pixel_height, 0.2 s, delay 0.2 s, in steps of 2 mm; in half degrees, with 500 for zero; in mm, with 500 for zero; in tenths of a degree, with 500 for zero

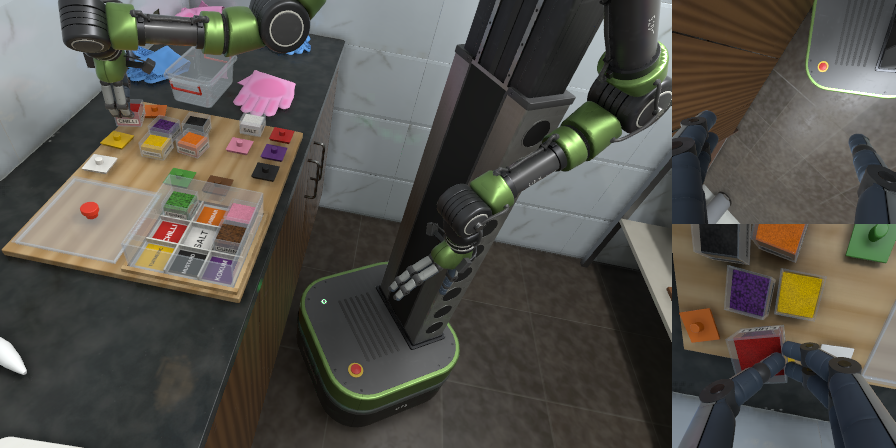R -398 562 852, -1 100 7, 11 7 -99, 0, tips 0 -7 144, 12 6 147, -12 7 146. L 278 750 564, -35 93 -15, 85 38 36, 126, tips 0 75 145, 12 -74 147, -12 -74 147. Base. Camera 1537, 9 71 70, 99 -12 0

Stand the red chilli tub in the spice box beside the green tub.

R131129501499445499500t500513493i500488495m500488494 L421289394500500500500 B500500500
